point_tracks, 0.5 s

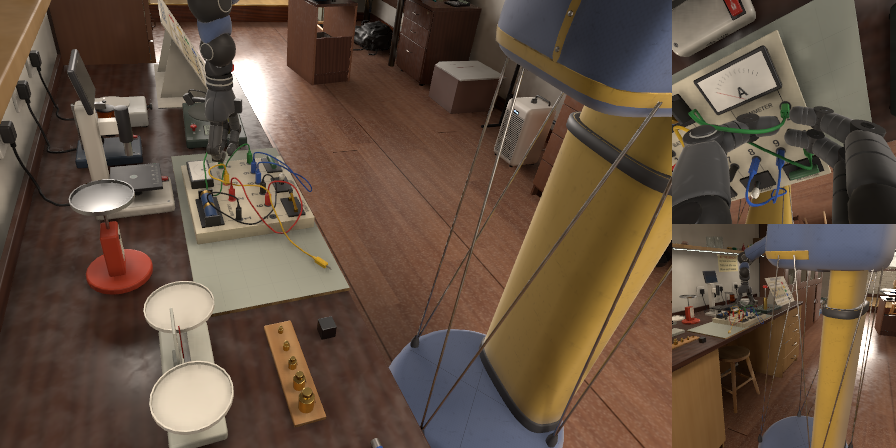R -280 -170 1201, -9 81 58, 11 -57 81, 7, tips 0 -16 158, 15 15 160, -15 12 159. Base. Camera 1431, 9 -80 -59
0: (220.2, 109.5, 1.131)
1: (220.9, 157.5, 1.190)
2: (224.2, 152.5, 1.212)
3: (0.000, -0.016, 0.158)
4: (0.015, 0.015, 0.160)
5: (-0.015, 0.012, 0.159)
base: (0.000, 0.000, 0.000)

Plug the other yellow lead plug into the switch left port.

0: (233.3, 92.2, 1.101)
1: (232.1, 143.2, 1.156)
2: (237.5, 136.7, 1.186)
3: (0.000, -0.022, 0.159)
4: (0.015, 0.020, 0.160)
5: (-0.015, 0.020, 0.160)
